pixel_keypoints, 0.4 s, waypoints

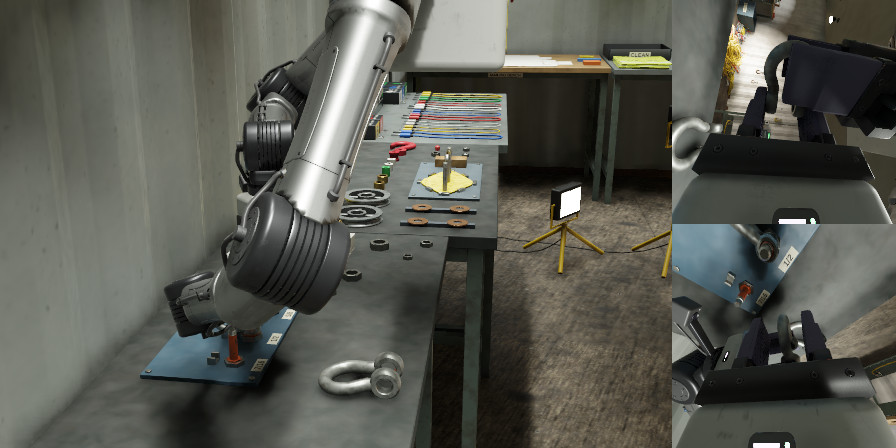R -93 50 1278, 2 95 32, 79 -21 57, 41. L -65 66 1243, 70 -24 68, -2 -95 -31, 40. Base. Camera 597, -2 -95 -31

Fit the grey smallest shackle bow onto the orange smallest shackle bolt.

R436438502433554510445549493 L392600500455555505455574495 B500500500
